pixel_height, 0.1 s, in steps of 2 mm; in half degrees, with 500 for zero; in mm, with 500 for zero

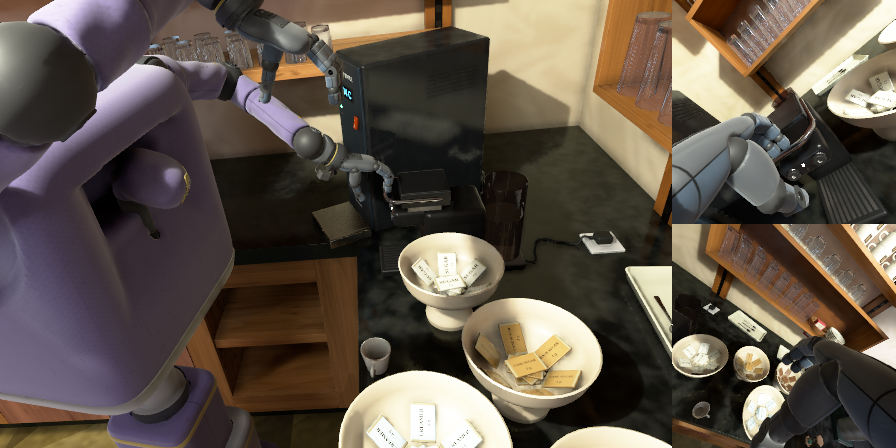R -74 209 645, 0 100 0, 97 0 -23, 83, tips 17 -11 104, 26 92 107, 7 92 107. L 26 594 1028, 25 97 4, -96 26 -13, 51, tips 17 -7 106, 26 -73 105, 7 -73 105. Camera 1728, -6 55 83, 99 11 0

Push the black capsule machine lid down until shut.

R300093759 L372196558499500505498t500499500i500500501m500501501
